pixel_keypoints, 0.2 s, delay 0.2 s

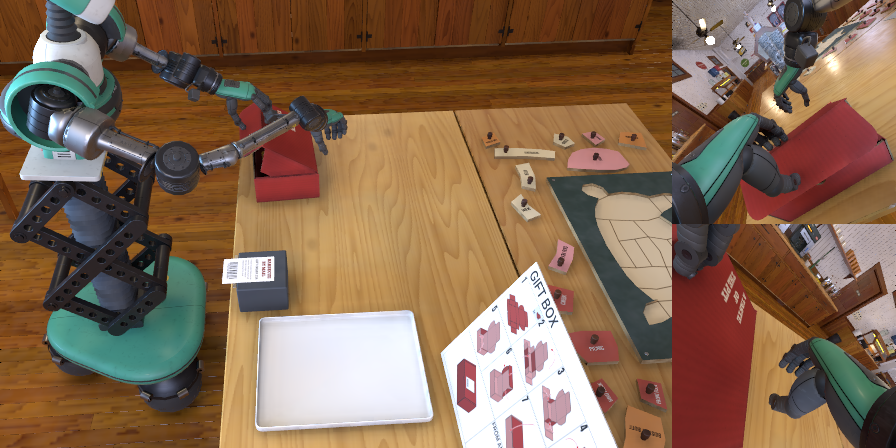R -23 -220 1709, 21 64 74, 24 -77 60, 42, tips 15 18 124, 21 75 125, 4 75 125, -13 76 121, -27 78 110. L -219 -275 1702, 30 70 65, -95 26 16, 53, tips 15 -13 124, 21 -81 126, 4 -80 125, -13 -80 122, -27 -83 109. Base. Camera 1892, -1 -75 -66

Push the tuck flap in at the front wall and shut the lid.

R477340530484400530488379527t500500499i500499500m500500500r500500500l500500500 L400290500407352500430341500t499499501i500501499m500500500r500500500l500500500 B500500500
